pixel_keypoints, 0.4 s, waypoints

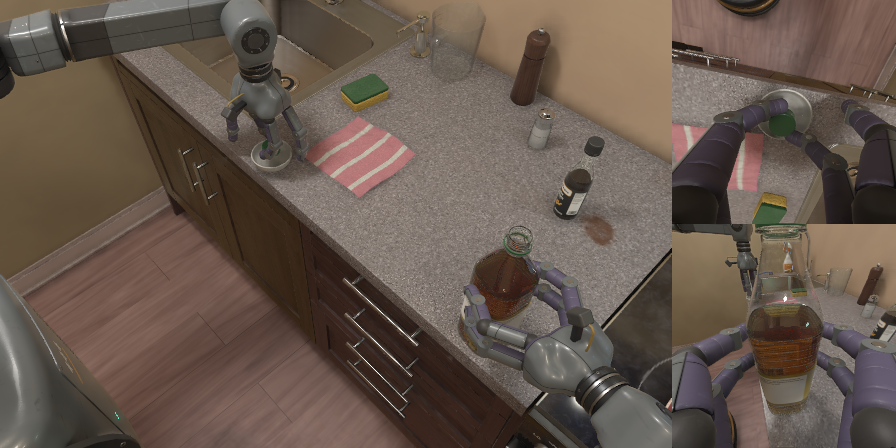R 239 97 812, -40 -53 75, 91 -35 24, 77, tips 22 -48 176, 22 48 176, -22 49 176, -22 -47 176. L -135 -158 1139, 3 62 79, -79 -47 40, 68, tips 22 83 176, 22 -4 174, -22 -64 180, -22 10 174. Camera 850, -3 -61 -79

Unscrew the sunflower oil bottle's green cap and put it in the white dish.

R721687500633620499693579500t500496500i500503500m500502500r500496500 L426319508421377504447399510t500500500i499512494m500500500r503487494
